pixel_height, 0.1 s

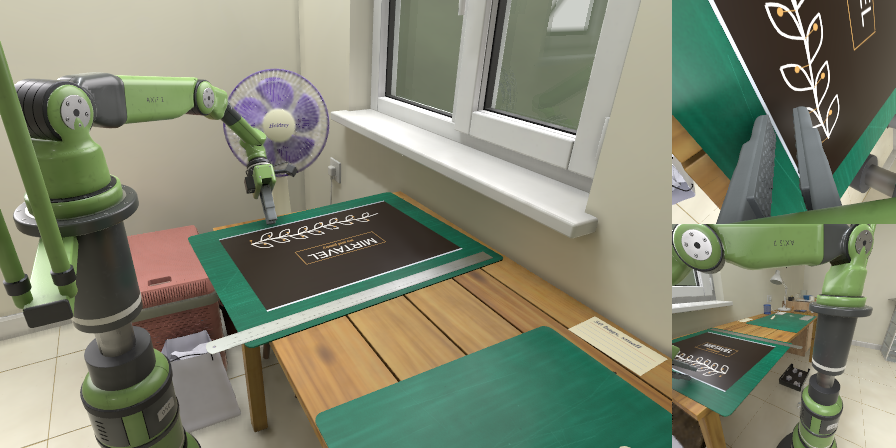R -161 500 1013, 25 74 -63, 27 -67 -69, 18. Camera 516, 0 44 90, 100 0 0

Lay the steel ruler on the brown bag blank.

R266218032502500503500
